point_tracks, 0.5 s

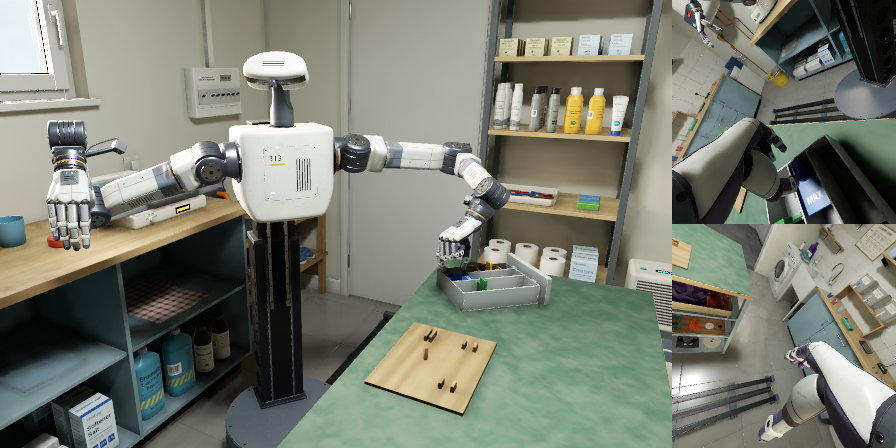R -531 23 1043, 0 96 30, 37 27 -89, 96, tips 15 -12 123, 21 106 124, 4 106 125, -13 107 122, -28 104 102. L 322 115 1355, 3 99 14, 98 -6 19, 24, tips 15 -20 124, 15 -74 126, 6 -44 74, -10 -41 66, -22 -39 60. Base. Camera 600, 0 -96 -30
0: (75.0, 178.0, 1.008)
1: (86.2, 226.1, 1.095)
2: (81.5, 242.3, 0.992)
3: (0.015, -0.012, 0.123)
4: (0.021, 0.106, 0.124)
5: (0.004, 0.106, 0.125)
6: (-0.013, 0.107, 0.122)
7: (-0.028, 0.104, 0.102)
10: (452.5, 221.5, 1.337)
11: (459.9, 264.2, 1.359)
12: (444.9, 265.4, 1.350)
13: (0.015, -0.020, 0.124)
14: (0.015, -0.074, 0.126)
15: (0.006, -0.044, 0.074)
16: (-0.010, -0.041, 0.066)
17: (-0.022, -0.039, 0.060)
base: (0.000, 0.000, 0.000)

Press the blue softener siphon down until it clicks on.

0: (74.9, 178.2, 1.008)
1: (86.1, 226.3, 1.095)
2: (81.4, 242.5, 0.992)
10: (450.2, 223.6, 1.317)
11: (454.8, 265.0, 1.356)
12: (439.7, 266.3, 1.347)
14: (0.015, -0.073, 0.126)
16: (-0.010, -0.041, 0.065)
17: (-0.021, -0.039, 0.059)
